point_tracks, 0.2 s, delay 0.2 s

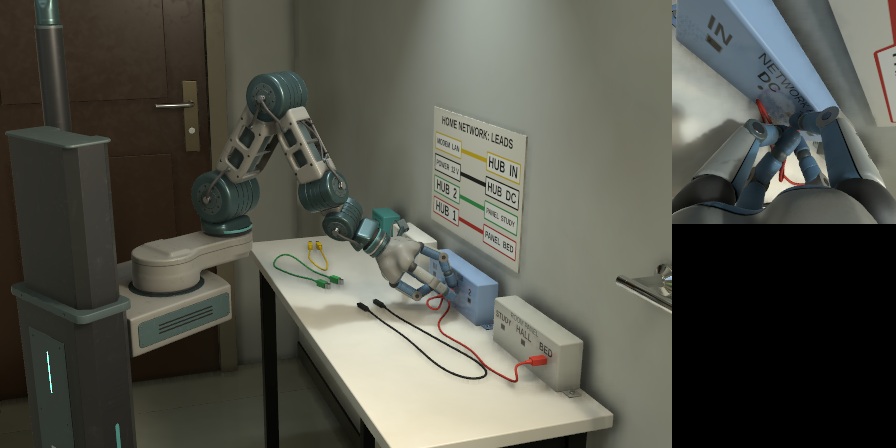R 224 140 1743, 80 58 15, 15 6 -99, 8, tips 0 0 154, 23 0 158, 0 27 164, 13 0 135. Base. Camera 666, 0 -96 -28
0: (396.3, 257.0, 1.725)
1: (439.7, 288.6, 1.757)
2: (443.4, 290.4, 1.730)
3: (0.000, 0.000, 0.154)
4: (0.023, 0.000, 0.158)
5: (0.000, 0.027, 0.164)
6: (0.013, 0.000, 0.135)
base: (0.000, 0.000, 0.000)

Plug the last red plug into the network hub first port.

0: (399.2, 256.3, 1.726)
1: (443.1, 288.2, 1.754)
2: (445.8, 289.5, 1.735)
3: (0.000, 0.017, 0.142)
5: (0.000, 0.005, 0.155)
6: (0.012, 0.000, 0.138)
